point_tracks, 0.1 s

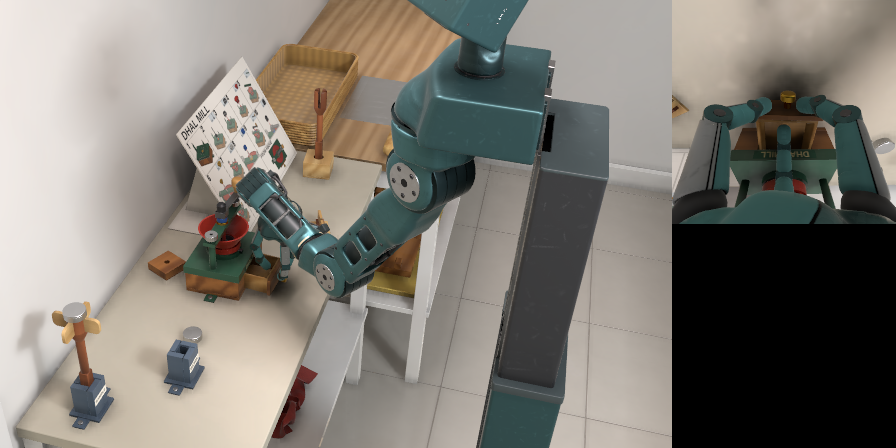R -124 91 1889, -8 81 58, -70 37 -62, 35, tips 0 -26 152, 22 13 153, -22 13 152. Base. Camera 1229, 4 -81 -58
0: (279.9, 219.9, 1.820)
1: (287.0, 260.2, 1.906)
2: (268.3, 270.3, 1.872)
3: (0.000, -0.026, 0.152)
4: (0.022, 0.013, 0.153)
5: (-0.022, 0.013, 0.152)
base: (0.000, 0.000, 0.000)

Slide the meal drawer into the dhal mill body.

0: (283.3, 214.8, 1.810)
1: (289.9, 255.3, 1.896)
2: (271.2, 265.5, 1.862)
4: (0.023, 0.014, 0.153)
5: (-0.023, 0.013, 0.153)
